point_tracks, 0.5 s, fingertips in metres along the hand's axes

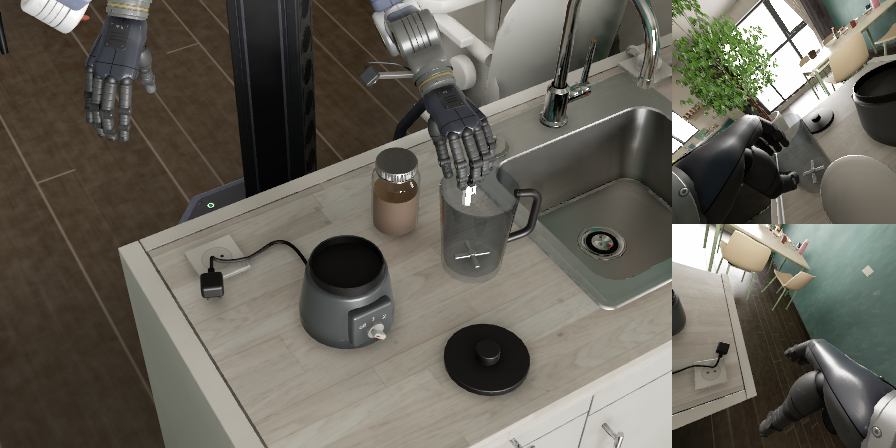R -301 -172 1493, 1 71 70, -26 68 -68, 96, tips 15 -12 123, 21 106 124, 4 106 125, -13 107 122, -28 104 102. L 189 -76 1570, 17 91 38, -36 -31 88, 41, tips 15 -18 124, 21 -75 126, 4 -75 126, -12 -75 122, -28 -77 109. Camera 1196, -1 -71 -70
0: (121.4, 41.1, 1.408)
1: (149.2, 85.4, 1.533)
2: (118.5, 132.2, 1.453)
3 thumb: (0.015, -0.012, 0.123)
4 index: (0.021, 0.106, 0.124)
5 middle: (0.004, 0.106, 0.125)
6 ring: (-0.013, 0.107, 0.122)
7 little: (-0.028, 0.104, 0.102)
10: (445.7, 101.8, 1.524)
11: (446.4, 169.5, 1.597)
12: (464.3, 179.8, 1.543)
13 thumb: (0.015, -0.018, 0.124)
14 index: (0.021, -0.075, 0.126)
15 middle: (0.004, -0.075, 0.126)
16 ring: (-0.012, -0.075, 0.122)
17 little: (-0.028, -0.077, 0.109)

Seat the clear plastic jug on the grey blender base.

0: (121.3, 41.0, 1.408)
1: (149.2, 85.5, 1.532)
2: (118.5, 132.2, 1.453)
10: (444.5, 111.8, 1.537)
11: (446.1, 179.0, 1.607)
12: (462.3, 188.5, 1.558)
13 thumb: (0.015, -0.024, 0.124)
14 index: (0.021, -0.070, 0.125)
15 middle: (0.004, -0.071, 0.125)
16 ring: (-0.012, -0.072, 0.122)
17 little: (-0.028, -0.073, 0.109)
